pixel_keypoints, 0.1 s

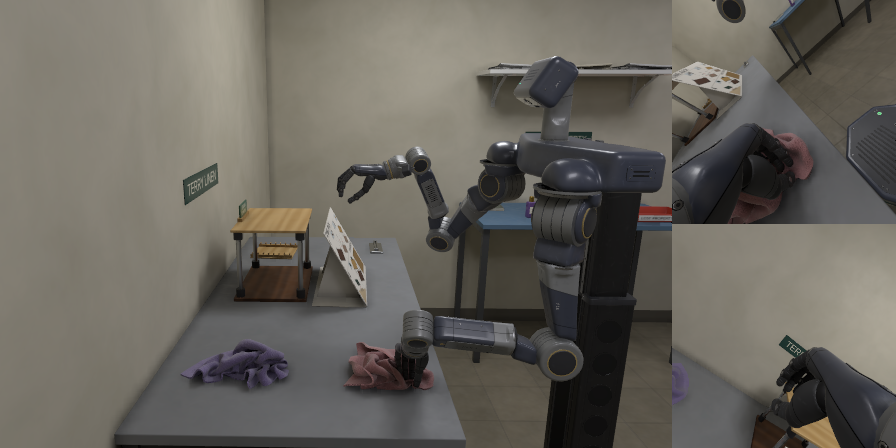R 32 -84 1517, -57 79 21, -82 -56 -13, 18, tips 15 30 125, 21 63 125, 4 63 125, -12 64 121, -28 66 109. L 204 392 1278, 0 95 31, -9 31 -95, 6, tips 15 -35 125, 21 -56 126, 4 -57 125, -12 -57 122, -27 -59 109. Base. Camera 1508, 0 -97 -24

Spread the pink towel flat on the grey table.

R533408500514461499506452500t501500499i500500500r500499500l500500500 L582669500580735503579728497t500494500i500506500m500504501r500505500l500504500 B500500500
